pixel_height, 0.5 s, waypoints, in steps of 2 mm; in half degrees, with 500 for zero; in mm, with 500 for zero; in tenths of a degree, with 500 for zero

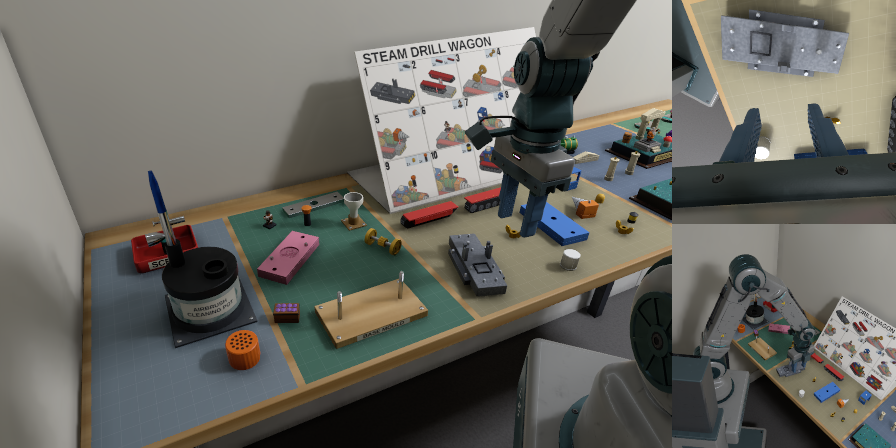R 261 383 585, 0 100 1, -31 -1 95, 44. Base. Camera 1267, -2 55 84, 100 3 0

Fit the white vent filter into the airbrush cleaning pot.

R583233430500500500500 B500500500
